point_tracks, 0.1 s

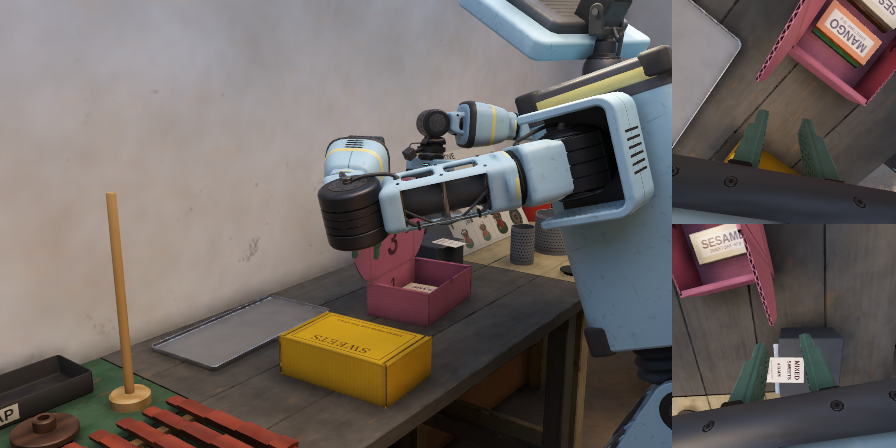R 228 -41 1789, -5 99 12, -84 -10 53, 33. L 60 56 1453, 2 91 42, 98 5 -17, 32. Base. Camera 572, -2 -97 -24
0: (429.7, 158.2, 1.774)
1: (436.5, 207.4, 1.775)
2: (417.1, 205.5, 1.803)
10: (364.4, 195.8, 1.403)
11: (377.7, 251.4, 1.449)
12: (352.0, 249.9, 1.458)
base: (0.000, 0.000, 0.000)

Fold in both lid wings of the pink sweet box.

0: (429.6, 158.7, 1.772)
1: (436.4, 208.1, 1.773)
2: (417.0, 206.1, 1.801)
10: (345.6, 189.0, 1.423)
11: (361.6, 246.0, 1.455)
12: (338.8, 242.9, 1.479)
